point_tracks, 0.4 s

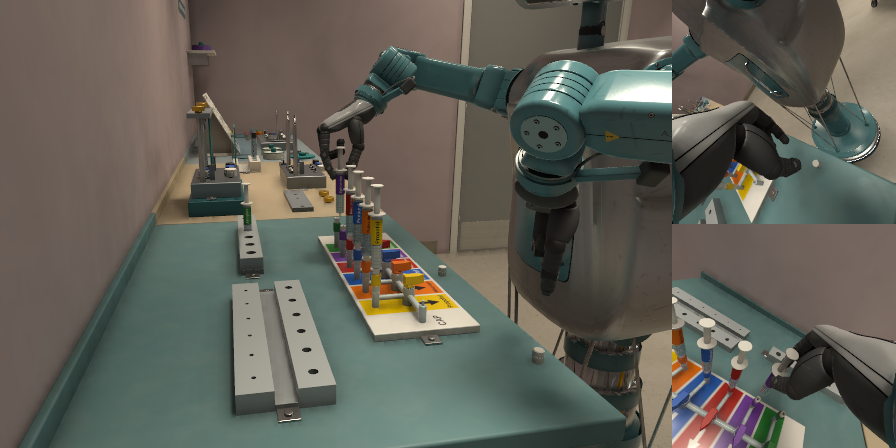R 7 -92 964, 0 100 0, -98 0 -19, 2, tips 15 35 123, 16 59 125, 7 45 63. L 248 61 626, 0 97 26, -32 25 -91, 16, tips 15 -25 125, 16 -69 125, 6 -43 74. Base. Camera 335, 0 -96 -26
0: (338.9, 105.3, 0.965)
1: (344.8, 172.0, 0.966)
2: (332.9, 171.7, 0.962)
3: (0.015, 0.035, 0.123)
4: (0.016, 0.059, 0.125)
5: (0.007, 0.045, 0.063)
10: (558.0, 173.5, 0.595)
11: (547.3, 280.2, 0.610)
12: (546.0, 270.0, 0.642)
13: (0.015, -0.025, 0.125)
14: (0.016, -0.069, 0.125)
15: (0.006, -0.043, 0.074)
base: (0.000, 0.000, 0.000)

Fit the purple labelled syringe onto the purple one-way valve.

0: (340.3, 108.4, 0.968)
1: (346.1, 174.7, 0.969)
2: (335.3, 174.6, 0.965)
3: (0.019, 0.059, 0.113)
4: (0.021, 0.035, 0.113)
10: (558.2, 173.2, 0.595)
11: (547.4, 280.0, 0.610)
12: (546.1, 269.7, 0.642)
14: (0.016, -0.068, 0.124)
